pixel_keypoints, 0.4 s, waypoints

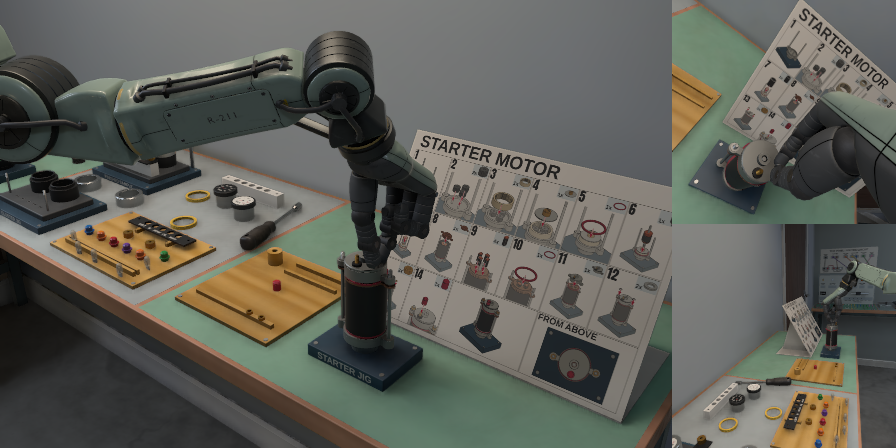R 54 36 883, -8 94 33, 69 -19 70, 0, tips 20 47 148, 22 66 149, 8 53 83, -13 49 73. Base. Camera 580, -1 -91 -42

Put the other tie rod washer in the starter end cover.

R550407499537546501547540501t500500500i500500500m500500500r500500500 B500500500
